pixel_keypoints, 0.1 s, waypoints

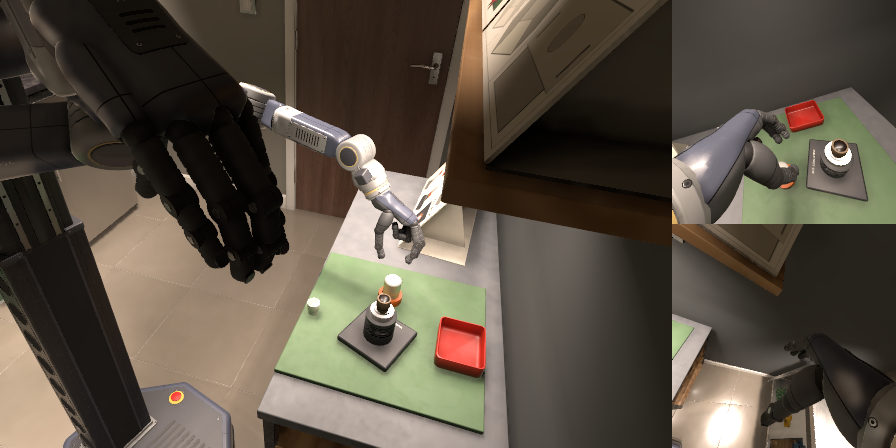R -91 -9 295, -6 81 59, 84 36 -40, 96, tips 15 -12 123, 21 106 124, 4 106 125, -13 107 122, -28 104 102. L 128 67 933, -12 97 22, -98 -14 10, 43, tips 15 -19 124, 24 -77 125, 6 -77 125, -10 -40 65, -21 -39 59. Base. Camera 1592, 6 -81 -59

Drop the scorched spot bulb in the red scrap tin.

R342197497312438498433526498 L564480411537555441570566436t500503500i500499500m500499500r500500500l500500501 B501500500
